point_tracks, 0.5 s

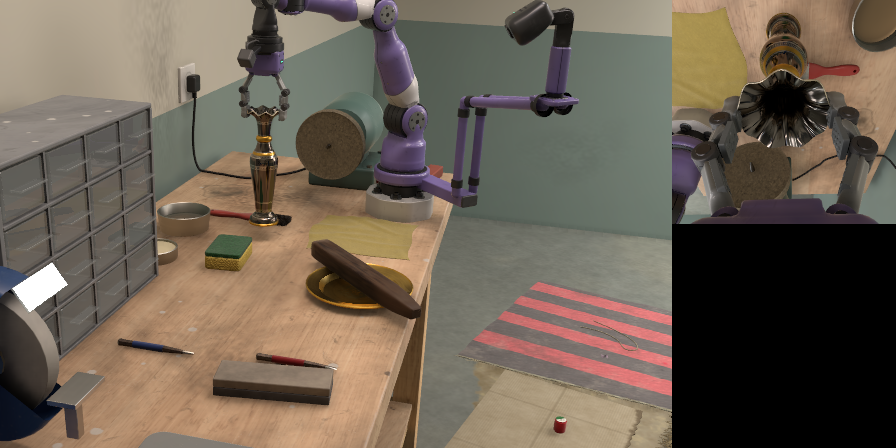R -134 -205 1459, -4 94 34, -98 -11 19, 59. Camera 555, 4 -94 -34
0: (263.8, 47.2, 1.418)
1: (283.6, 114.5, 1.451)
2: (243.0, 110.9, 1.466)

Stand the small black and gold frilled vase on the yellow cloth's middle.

0: (272.6, 45.5, 1.415)
1: (289.7, 112.7, 1.449)
2: (253.8, 109.7, 1.461)
